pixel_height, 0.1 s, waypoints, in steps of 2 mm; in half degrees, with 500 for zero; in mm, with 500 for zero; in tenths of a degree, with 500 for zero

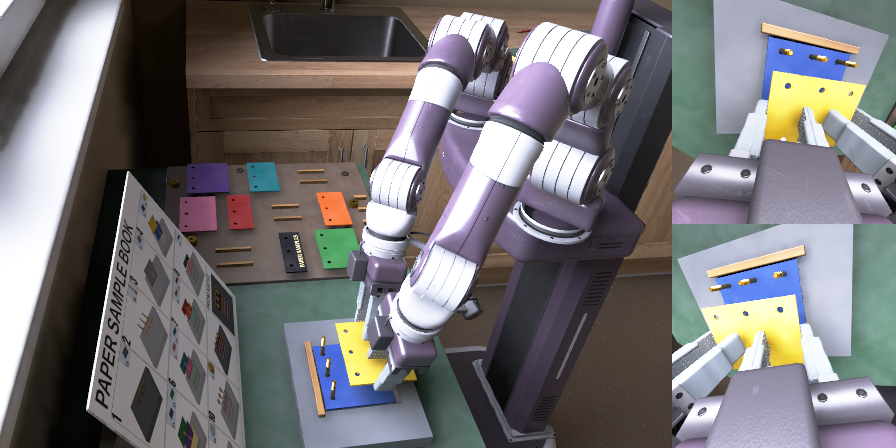R 106 668 671, -8 96 -26, -18 24 95, 39. L 121 668 587, -18 96 21, -18 -24 95, 39. Base. Camera 1555, 5 59 81, 100 -8 0

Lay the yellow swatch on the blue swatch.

R352326443499499500498 L364369441502500500498 B501500500
